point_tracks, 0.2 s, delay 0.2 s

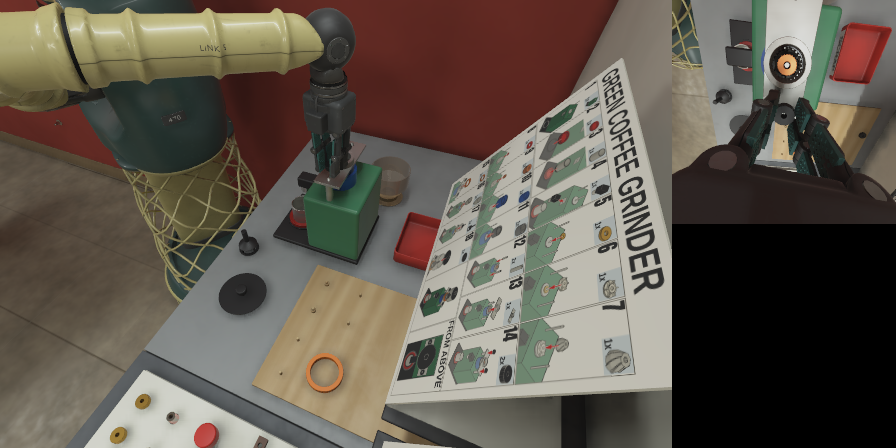R -9 -126 708, 2 66 75, 83 40 -38, 22. Camera 1491, -2 -66 -75
0: (328.6, 106.2, 0.619)
1: (322.0, 157.0, 0.716)
2: (339.3, 164.0, 0.700)

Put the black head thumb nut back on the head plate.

0: (325.6, 111.0, 0.617)
1: (321.6, 162.2, 0.713)
2: (334.4, 167.4, 0.701)
